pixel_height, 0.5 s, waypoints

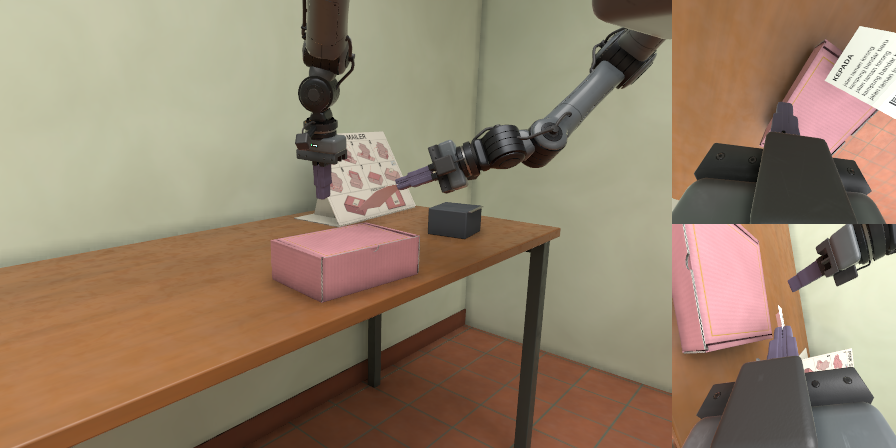R 139 140 1011, -89 37 28, -28 -91 31, 0. L -28 161 1033, 2 98 20, 85 8 -52, 0. Base. Camera 326, 0 22 98, 100 0 0

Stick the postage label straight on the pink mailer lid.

R366187186500506500499 L322191165500500500500 B500500500
